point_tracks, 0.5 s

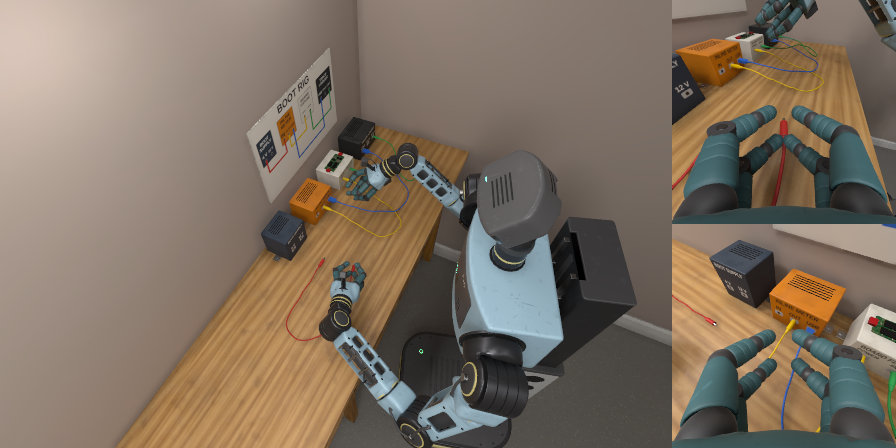R 58 -111 1309, -74 44 51, -7 -80 59, 16, tips 19 -16 131, 19 16 131, -19 16 131, -19 -16 131. L 48 142 1187, 23 -55 81, 97 11 -20, 15, tips 19 15 131, 19 -15 131, -19 -8 131, -19 7 131. Base. Camera 1945, -8 -59 -80
0: (380.4, 172.0, 1.247)
1: (352.6, 194.2, 1.298)
2: (351.5, 186.2, 1.319)
3: (0.019, -0.016, 0.131)
4: (0.019, 0.016, 0.131)
5: (-0.019, 0.016, 0.131)
6: (-0.019, -0.016, 0.131)
10: (342.3, 296.8, 1.090)
11: (356.4, 270.1, 1.183)
12: (345.3, 268.6, 1.190)
13: (0.019, 0.015, 0.131)
14: (0.019, -0.015, 0.131)
15: (-0.019, -0.008, 0.131)
16: (-0.019, 0.007, 0.131)
base: (0.000, 0.000, 0.000)

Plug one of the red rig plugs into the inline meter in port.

0: (380.3, 172.0, 1.247)
1: (352.5, 194.2, 1.298)
2: (351.5, 186.2, 1.319)
5: (-0.019, 0.017, 0.131)
6: (-0.019, -0.017, 0.131)
10: (354.5, 290.3, 1.069)
11: (356.2, 265.2, 1.175)
12: (344.9, 266.7, 1.176)
13: (0.019, 0.016, 0.131)
14: (0.019, -0.016, 0.131)
15: (-0.019, 0.002, 0.127)
16: (-0.019, -0.002, 0.127)
